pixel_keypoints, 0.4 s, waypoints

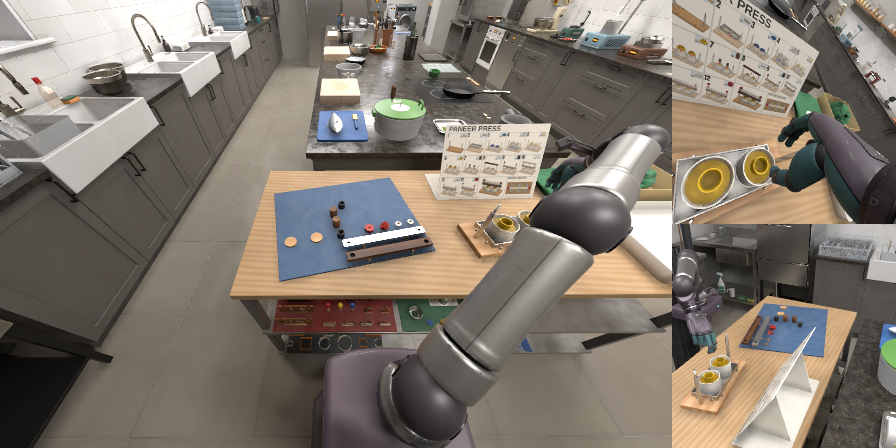R 668 -106 690, 1 67 74, 49 -65 58, 39, tips 15 20 124, 24 75 125, 6 75 125, -10 40 66, -22 39 59. Base. Head 0 48. Camera 1511, 0 -67 -74

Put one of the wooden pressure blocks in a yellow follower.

R704389498678452493678434502t500498501i500500501m500500500r499500500l500500500 B500500500
